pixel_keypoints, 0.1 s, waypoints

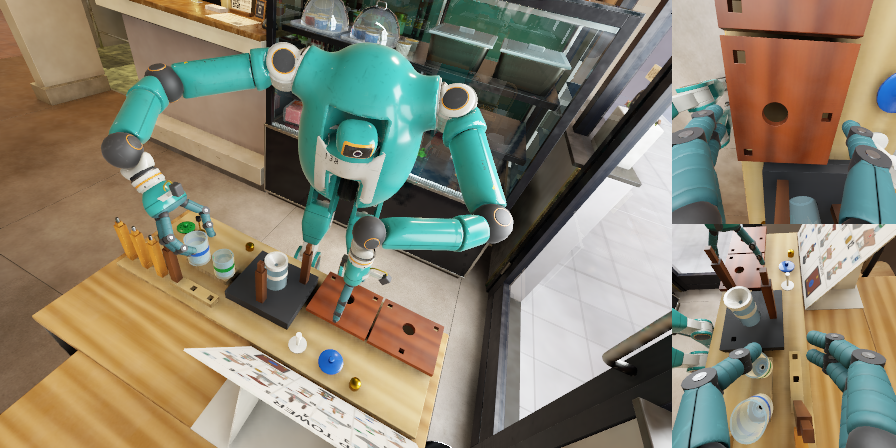R -311 37 707, 51 79 33, -41 56 -72, 50, tips 0 -34 145, 12 33 146, -12 33 146. L 34 188 824, -16 72 67, -43 56 -71, 126, tips 0 75 145, 12 -74 146, -12 -74 146. Base. Camera 751, 15 -73 -67

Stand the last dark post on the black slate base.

R315451497362505495342529501t500500500i500500500m500500500 L521562502500636501522576501t500501500i500500500m500500500 B501501500
